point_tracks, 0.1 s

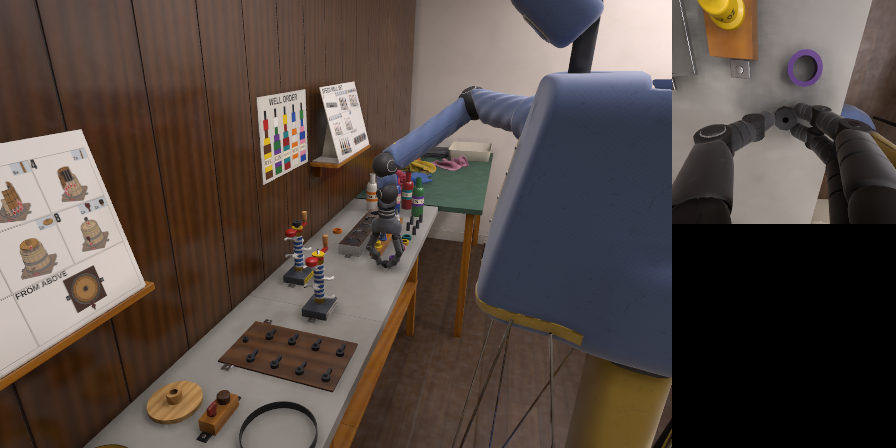R 183 135 1600, 1 93 37, 94 11 -33, 22, tips 0 -23 176, 15 22 178, -15 20 178. Base. Camera 736, -1 -93 -36
0: (385.2, 229.6, 1.556)
1: (378.8, 258.7, 1.607)
2: (389.7, 260.3, 1.594)
3: (0.000, -0.023, 0.176)
4: (0.015, 0.022, 0.178)
5: (-0.015, 0.020, 0.178)
base: (0.000, 0.000, 0.000)

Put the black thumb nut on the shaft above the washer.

0: (385.3, 227.2, 1.553)
1: (380.8, 256.7, 1.601)
2: (388.0, 257.7, 1.593)
3: (0.000, -0.018, 0.175)
4: (0.015, 0.016, 0.176)
5: (-0.015, 0.016, 0.177)
